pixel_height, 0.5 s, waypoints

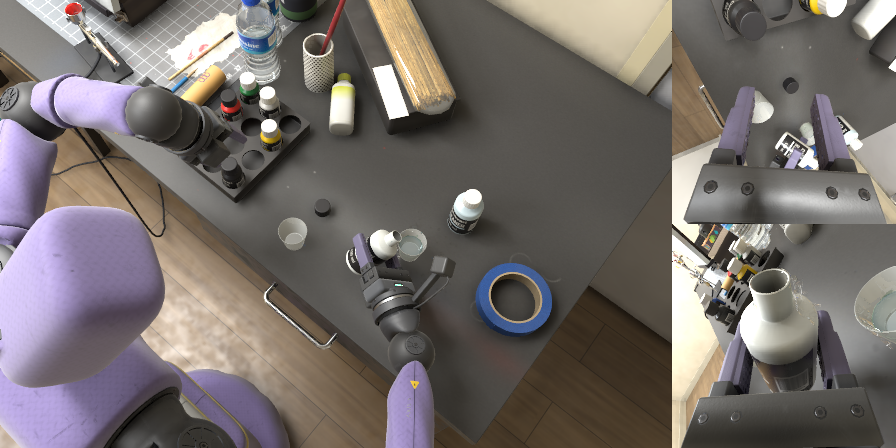R 59 849 343, -26 14 96, 77 62 12, 43. L -158 755 455, 30 91 29, 74 -41 53, 42. Camera 920, 0 91 41, 100 0 0

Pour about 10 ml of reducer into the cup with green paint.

R382262082513482466494 L225148165
